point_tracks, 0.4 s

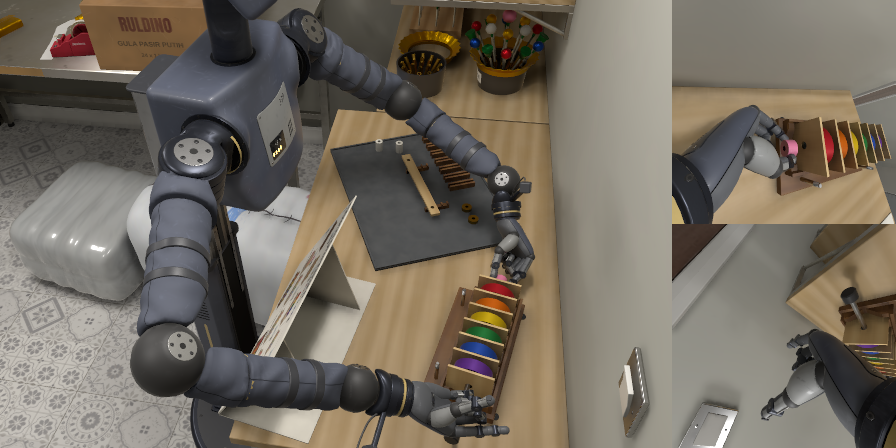R 247 299 1026, 92 -16 -36, 38 59 71, 72, tips 15 -12 123, 15 106 123, 6 43 75, -10 40 66, -21 39 60. L 363 120 1443, -54 81 -22, -82 -57 -8, 11, tips 15 -28 124, 15 -64 126, 6 -45 63, -10 -43 56, -22 -42 51. Base. Camera 1170, -4 -72 -69
0: (419.4, 419.5, 1.069)
1: (487.7, 403.6, 0.994)
2: (499.9, 426.5, 1.059)
3: (0.015, -0.012, 0.123)
4: (0.015, 0.106, 0.123)
5: (0.006, 0.043, 0.075)
6: (-0.010, 0.040, 0.066)
7: (-0.021, 0.039, 0.060)
10: (527.1, 232.9, 1.469)
11: (495.3, 273.7, 1.442)
12: (506.7, 281.6, 1.444)
13: (0.015, -0.028, 0.124)
14: (0.015, -0.064, 0.126)
15: (0.006, -0.045, 0.063)
16: (-0.010, -0.043, 0.056)
17: (-0.022, -0.042, 0.051)
base: (0.000, 0.000, 0.000)

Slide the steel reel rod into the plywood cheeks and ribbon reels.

0: (422.3, 435.4, 1.020)
1: (475.6, 371.6, 1.029)
2: (500.7, 421.3, 1.040)
3: (0.015, -0.013, 0.123)
4: (0.015, 0.106, 0.124)
10: (527.0, 232.8, 1.469)
11: (497.2, 275.0, 1.442)
12: (504.6, 280.1, 1.444)
13: (0.016, -0.040, 0.121)
14: (0.017, -0.052, 0.122)
17: (-0.021, -0.041, 0.051)
